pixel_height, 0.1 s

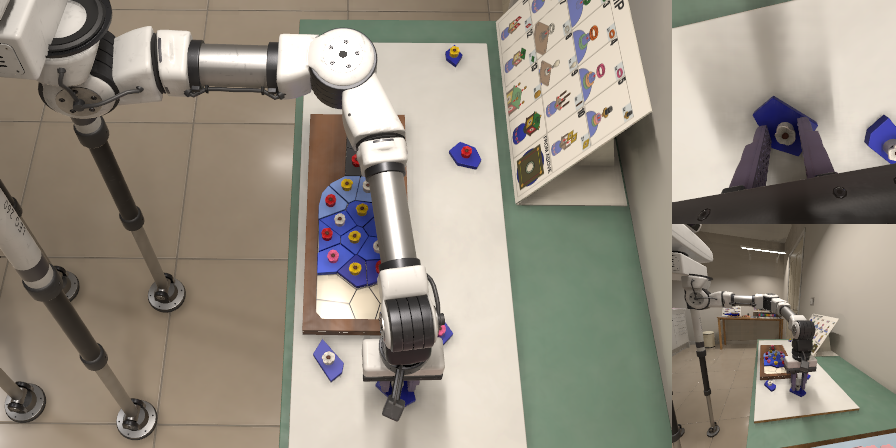R 87 1212 432, 0 100 0, -100 0 -2, 28. Base. Camera 1246, 0 86 50, 100 0 0

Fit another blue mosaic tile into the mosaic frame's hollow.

R397382034500500500472 B500500500
